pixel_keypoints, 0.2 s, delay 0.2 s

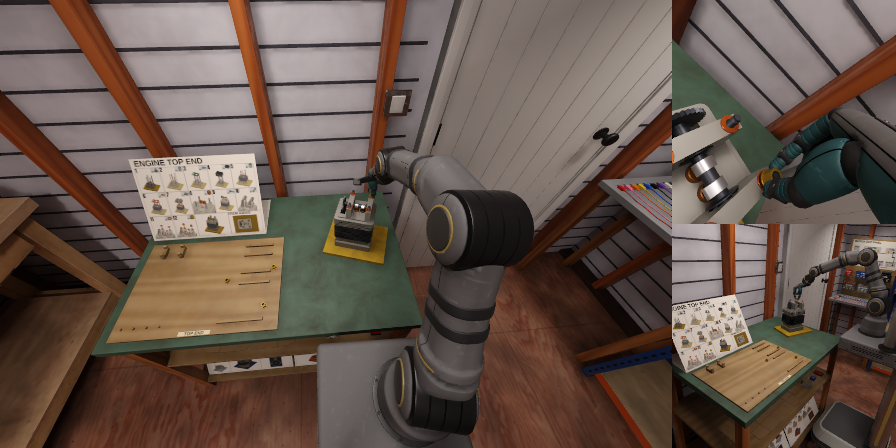R 113 -99 765, 0 66 75, -3 -75 66, 1, tips 9 30 105, 15 49 106, 6 38 59. Base. Camera 746, 0 -65 -76

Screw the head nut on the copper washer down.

R539404500535457496534448504t504495500i498506500m500500499 B500500500
